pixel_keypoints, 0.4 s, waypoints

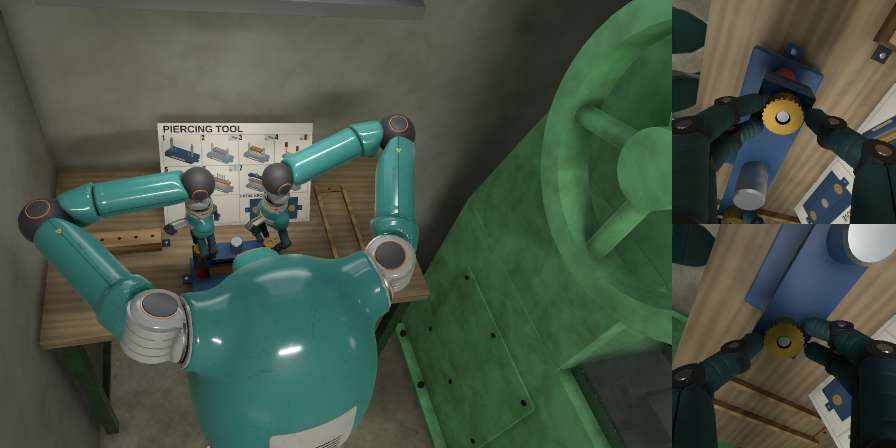R -170 45 1314, -17 62 77, -74 -59 31, 34, tips 0 -26 145, 12 25 146, -12 25 147. L -336 58 1266, -18 61 77, -53 -72 45, 34, tips 0 26 145, 12 -25 147, -12 -25 147. Base. Camera 1216, 18 -62 -77

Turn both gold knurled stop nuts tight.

R437479501445523513421524489t500499500i500501500m500500500 L364488499353530488377537510t500500500i500501500m500500500 B500500500
